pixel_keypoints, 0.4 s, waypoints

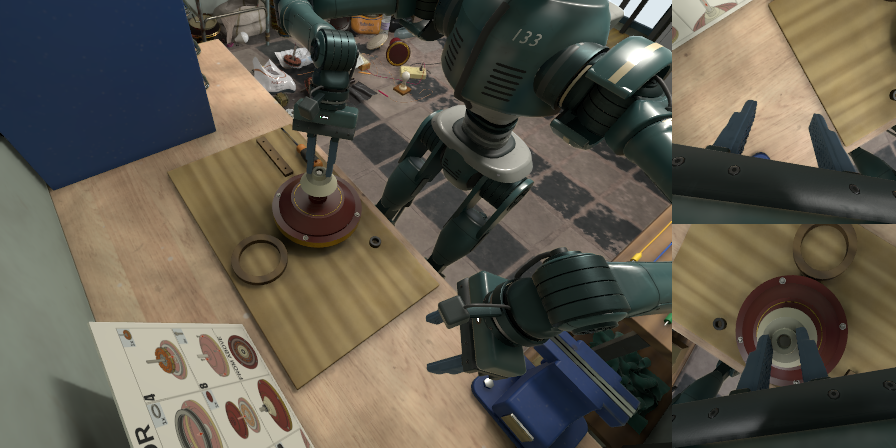R -32 -109 684, -13 83 54, -98 -18 4, 27. L 141 164 486, -40 48 78, 13 -81 57, 58. Base. Camera 667, 8 -57 -82

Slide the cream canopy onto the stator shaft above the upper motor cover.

R489348547492437543472431542 L666639500 B500500500
